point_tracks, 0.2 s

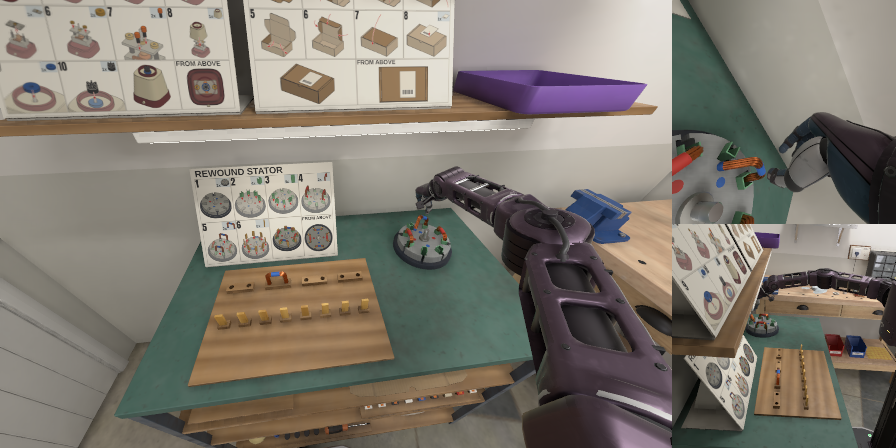R 293 -54 746, 28 62 73, -26 -69 68, 13, tips 12 21 104, 13 57 105, 5 37 63, -8 34 56, -18 33 49. Base. Head -7 39. Camera 1417, 0 -77 -64
0: (423.4, 179.1, 0.658)
1: (425.7, 209.9, 0.734)
2: (420.4, 203.6, 0.757)
3: (0.012, 0.021, 0.104)
4: (0.013, 0.057, 0.105)
5: (0.005, 0.037, 0.063)
6: (-0.008, 0.034, 0.056)
7: (-0.018, 0.033, 0.049)
base: (0.000, 0.000, 0.000)
head: (-0.127, 0.687)

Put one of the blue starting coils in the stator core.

0: (424.0, 179.2, 0.658)
1: (426.2, 210.0, 0.734)
2: (420.9, 203.7, 0.757)
3: (0.013, 0.021, 0.104)
4: (0.013, 0.058, 0.105)
5: (0.005, 0.036, 0.062)
6: (-0.008, 0.034, 0.055)
7: (-0.018, 0.033, 0.050)
base: (-0.004, -0.027, 0.037)
head: (-0.125, 0.689)
